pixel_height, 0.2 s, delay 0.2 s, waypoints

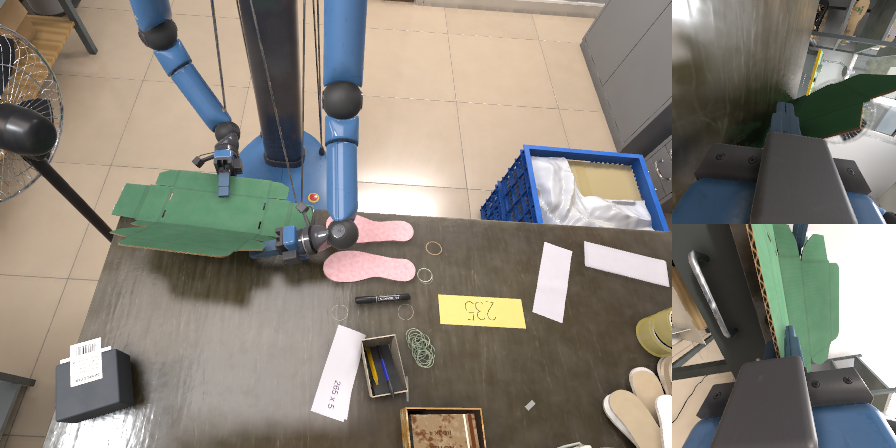R -264 972 604, 9 -2 -100, -1 -100 2, 7. L -155 921 412, -94 34 -7, -34 -94 3, 0. Base. Camera 973, 4 88 47, 100 -5 0

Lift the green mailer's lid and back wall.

R224193002501498501493 L250251049500500501505 B500499500
